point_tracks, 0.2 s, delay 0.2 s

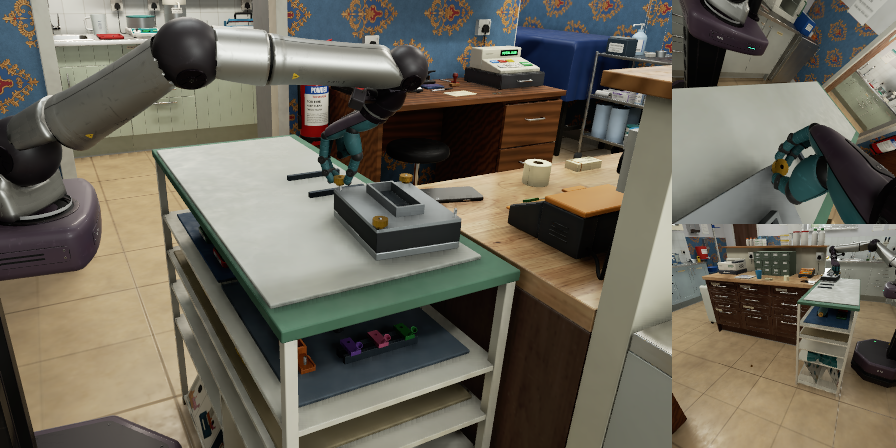R 9 -89 1076, -1 92 40, -82 -24 52, 16, tips 16 32 124, 24 63 125, 6 62 125, -10 43 56, -22 42 50. Base. Camera 1294, 2 -92 -40
0: (341.1, 112.3, 1.028)
1: (347.7, 177.6, 1.066)
2: (332.1, 173.9, 1.085)
3: (0.016, 0.032, 0.124)
4: (0.024, 0.063, 0.125)
5: (0.006, 0.062, 0.125)
6: (-0.010, 0.043, 0.056)
7: (-0.022, 0.042, 0.050)
base: (0.000, 0.000, 0.000)

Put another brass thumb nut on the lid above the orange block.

0: (341.0, 115.5, 1.030)
1: (344.2, 179.7, 1.072)
2: (335.3, 177.6, 1.083)
3: (0.017, 0.057, 0.114)
4: (0.022, 0.048, 0.120)
5: (0.005, 0.049, 0.119)
6: (-0.010, 0.043, 0.055)
7: (-0.021, 0.042, 0.050)
